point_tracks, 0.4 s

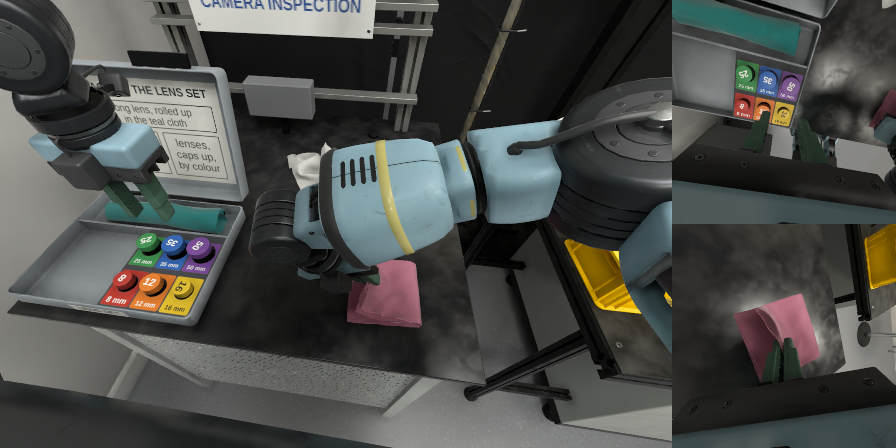R 59 92 473, 59 42 69, 81 -23 -54, 3. L -261 -21 388, 1 64 77, 99 10 -9, 38. Base. Head 8 50. Camera 467, 0 -64 -77
0: (326.7, 253.0, 0.390)
1: (363.9, 278.2, 0.480)
2: (375.5, 276.4, 0.467)
10: (88.6, 131.2, 0.295)
11: (167.4, 209.9, 0.385)
12: (128.6, 205.9, 0.390)
base: (0.000, 0.000, 0.000)
head: (0.140, 0.872)

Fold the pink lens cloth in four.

0: (314.6, 259.4, 0.406)
1: (355.9, 281.5, 0.493)
2: (366.7, 279.6, 0.480)
